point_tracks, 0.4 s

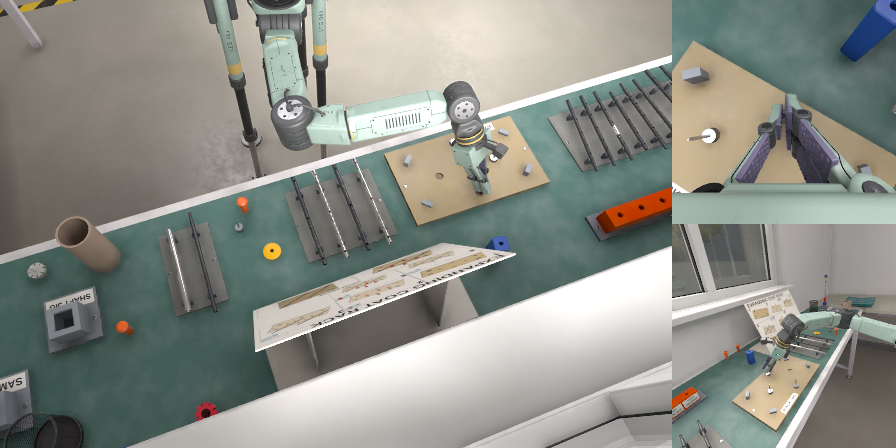R 360 -96 1197, 39 66 64, -65 69 -32, 3. Base. Camera 1094, 2 -41 -91
0: (472.1, 146.4, 1.120)
1: (484.9, 180.7, 1.200)
2: (479.7, 187.0, 1.193)
base: (0.000, 0.000, 0.000)

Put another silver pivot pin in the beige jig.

0: (472.1, 146.3, 1.120)
1: (486.5, 178.6, 1.203)
2: (478.0, 189.0, 1.191)
